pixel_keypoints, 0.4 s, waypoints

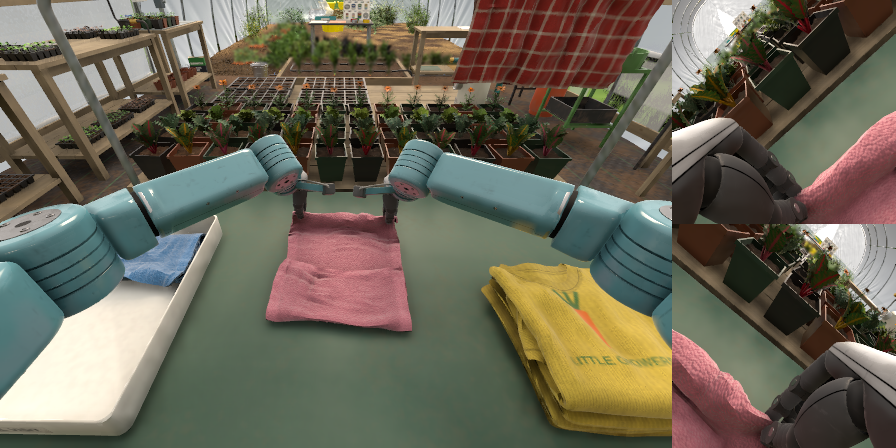R 120 -19 647, 0 71 70, 12 -70 70, 0, tips 16 37 124, 21 51 126, 4 50 126. L -83 -30 660, 0 71 71, 1 71 -71, 0, tips 16 -37 124, 21 -52 126, 6 -52 126. Base. Head 0 40. Camera 452, 0 -77 -64

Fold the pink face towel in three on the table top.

R565420400555492424555482424t504533483i497478488m501488493 L453412402459484426460475426t503469485i498523489m499514493 B500500500
